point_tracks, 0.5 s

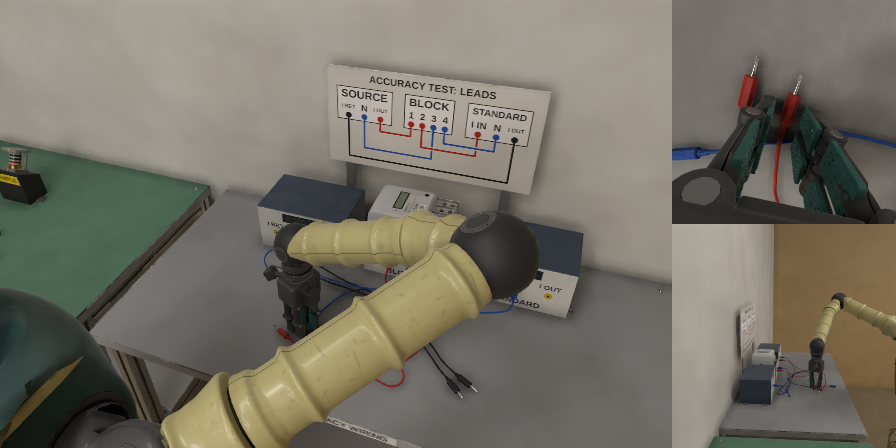R -75 223 1268, 3 79 61, 71 -45 55, 27. Base. Camera 975, -4 -79 -61
0: (298.2, 283.7, 1.195)
1: (293.8, 328.3, 1.255)
2: (309.4, 316.8, 1.281)
base: (0.000, 0.000, 0.000)

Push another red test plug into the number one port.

0: (298.6, 285.4, 1.198)
1: (294.1, 329.7, 1.258)
2: (309.7, 318.2, 1.284)
